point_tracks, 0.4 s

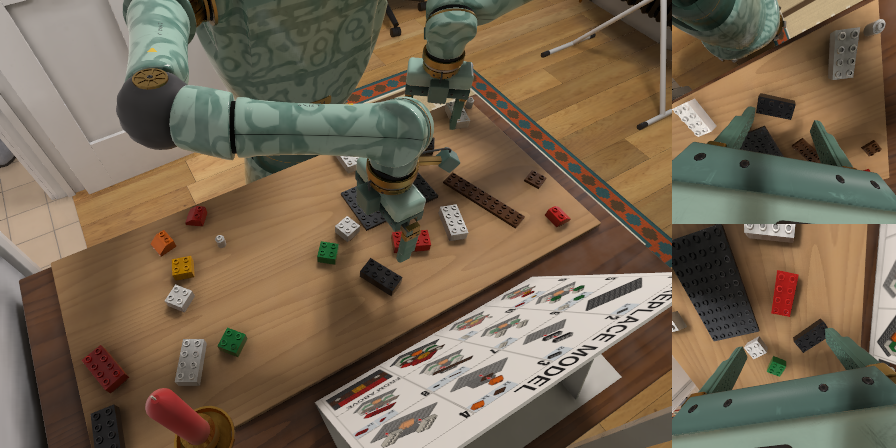R 76 3 725, 0 56 83, 48 73 -49, 110. L 182 -202 875, 1 57 82, 99 11 -9, 78. Base. Camera 1470, 0 -57 -82
0: (389.5, 176.9, 0.625)
1: (361.4, 196.8, 0.756)
2: (404.6, 255.9, 0.693)
10: (440.0, 66.0, 0.777)
11: (454.5, 121.1, 0.871)
12: (403.5, 116.6, 0.880)
base: (0.000, 0.000, 0.000)

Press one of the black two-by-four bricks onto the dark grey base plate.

0: (381.7, 218.7, 0.588)
1: (353.6, 232.4, 0.719)
2: (398.4, 298.2, 0.655)
10: (430.3, 79.6, 0.795)
11: (444.9, 132.4, 0.890)
12: (395.2, 127.6, 0.898)
